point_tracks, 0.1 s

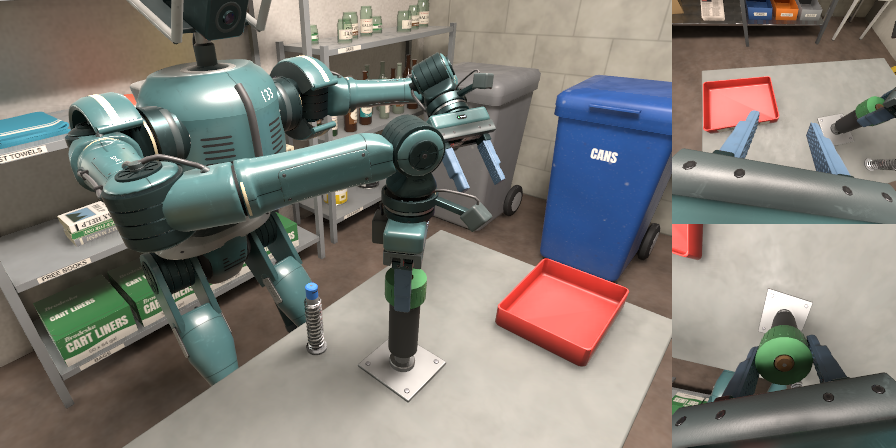R 98 89 605, 5 87 50, -26 49 -83, 57. L 237 -72 707, 32 91 -25, -92 23 -31, 60. Base. Camera 537, -4 -87 -50
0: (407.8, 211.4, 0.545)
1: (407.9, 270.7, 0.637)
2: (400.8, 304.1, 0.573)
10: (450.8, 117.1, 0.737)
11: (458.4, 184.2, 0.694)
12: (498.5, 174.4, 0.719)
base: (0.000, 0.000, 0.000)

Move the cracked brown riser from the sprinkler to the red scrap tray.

0: (408.2, 205.8, 0.541)
1: (407.7, 268.2, 0.629)
2: (401.5, 297.1, 0.573)
